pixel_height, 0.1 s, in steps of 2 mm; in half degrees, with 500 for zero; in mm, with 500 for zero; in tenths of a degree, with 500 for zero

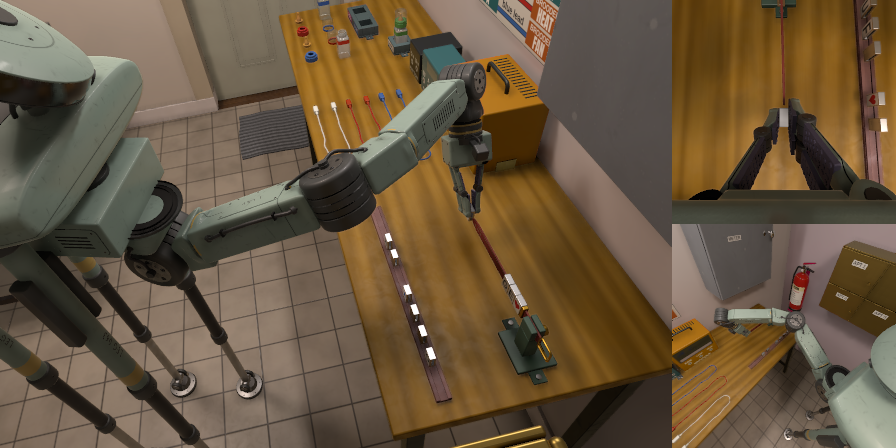R 209 726 674, 8 88 -46, -99 0 -17, 10. Base. Camera 1662, -7 75 66, 100 9 0

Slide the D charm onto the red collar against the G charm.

R471209468500500500490
